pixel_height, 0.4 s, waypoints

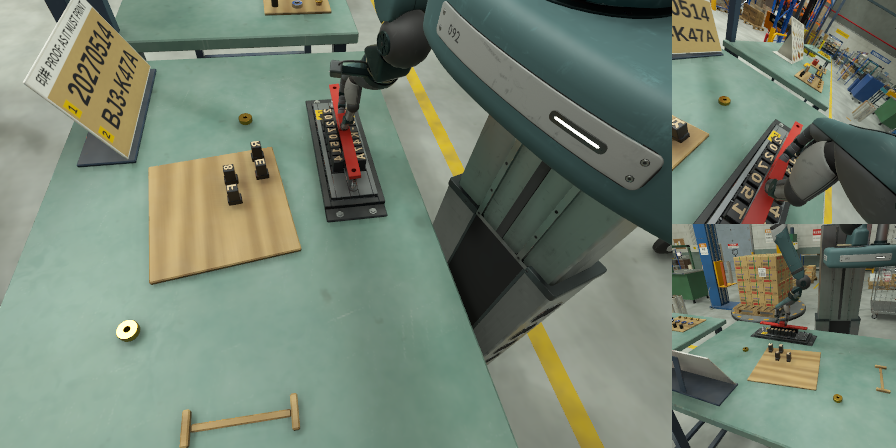R 33 463 606, -20 98 -9, -15 6 99, 15, tips 15 25 124, 15 67 125, 7 44 63. Base. Camera 555, 3 80 60, 100 -4 0

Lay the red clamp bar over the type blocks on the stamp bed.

R343118086501498499485t501514497i502486496m500500501
